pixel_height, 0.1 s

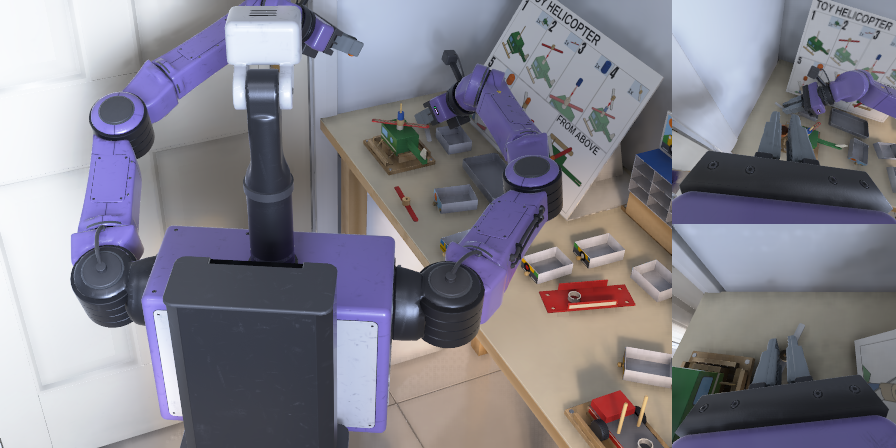R 182 1052 1728, -45 67 59, 79 0 61, 14. L 27 852 1661, 71 54 45, 53 0 -85, 14. Base. Camera 1074, 0 61 79, 100 0 0

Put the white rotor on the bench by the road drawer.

R425116022500500499526 L351044222500500500486 B500500500
